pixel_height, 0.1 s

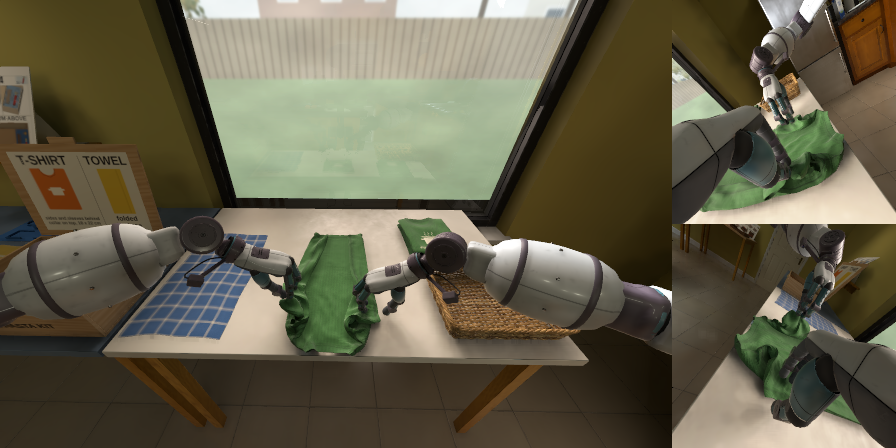R 111 549 379, -10 100 1, -98 -10 16, 40, tips 22 28 153, 29 89 155, 6 88 154. L -132 494 386, 21 98 2, -97 21 -13, 0, tips 18 -48 153, 26 -64 155, 5 -61 155. Base. Head 0 35. Camera 581, 0 57 82, 100 0 0

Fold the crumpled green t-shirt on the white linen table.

R375308026500500500501t500500500i500500500m500500500 L286292087t506472489i503520491m501510494 B500500500
